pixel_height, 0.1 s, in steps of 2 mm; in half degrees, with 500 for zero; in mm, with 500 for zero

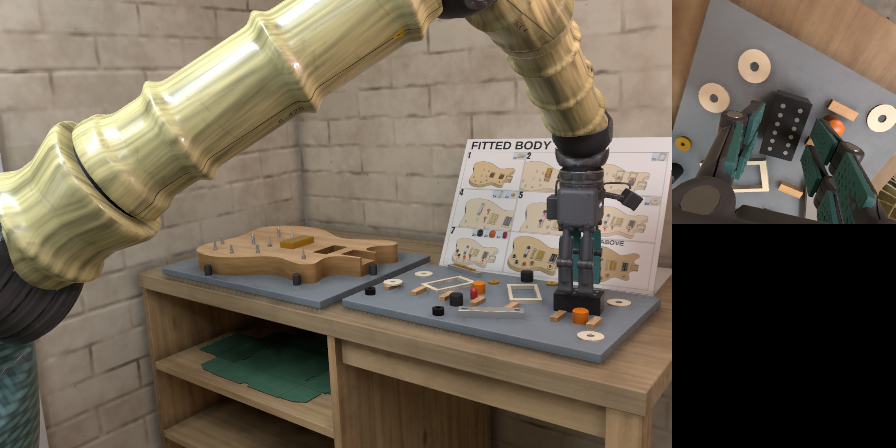R 369 305 980, 0 100 1, -52 1 -85, 50. Camera 1257, -1 20 98, 100 6 0

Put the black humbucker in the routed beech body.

R578283471
